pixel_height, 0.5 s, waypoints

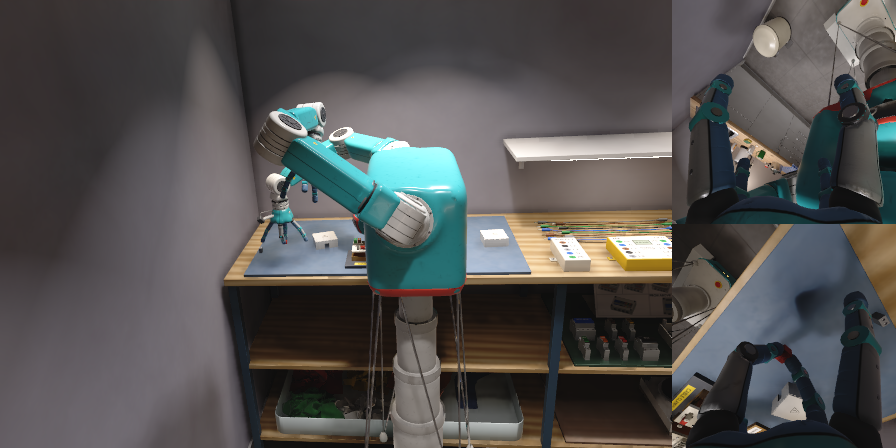R -243 758 1782, 0 100 0, 9 0 100, 7, tips 0 -10 122, 81 0 120, 0 10 122, -79 0 120. L -99 438 1328, -6 87 -49, 10 50 86, 126, tips 0 73 123, 73 0 123, 0 -73 123, -73 0 123. Base. Camera 864, -3 37 93, 100 7 0

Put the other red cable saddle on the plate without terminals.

R284239107500501500493t500511494i497500501m500484491r505500501 L309193425 B500500500
